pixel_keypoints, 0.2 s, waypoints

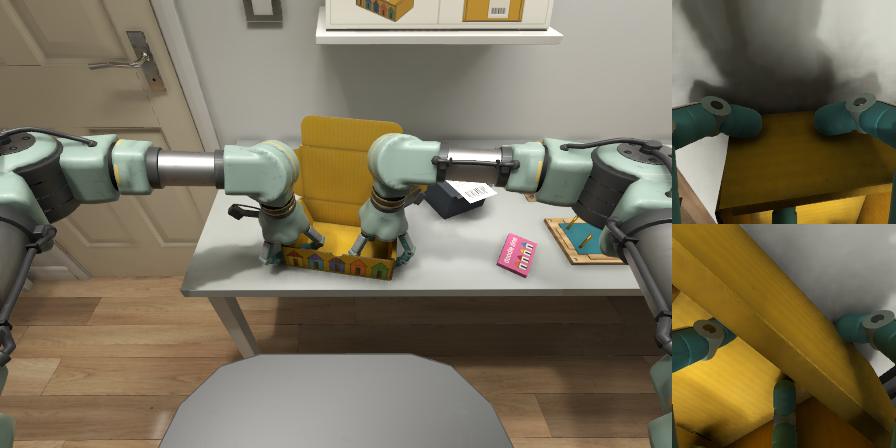R 82 60 650, -5 66 75, 10 75 -66, 66, tips 0 -42 145, 39 25 144, -30 18 144. L -93 51 653, 3 55 83, -35 -77 53, 39, tips 0 31 133, 23 -12 132, -23 -13 132. Base. Head 0 47. Camera 531, 0 -68 -73

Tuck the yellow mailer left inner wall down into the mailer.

R546492523533526520541578513t500500501i496496501m492504503 L445493506454532491456544523t500479489i471515478m528516478 B500500500 E500500
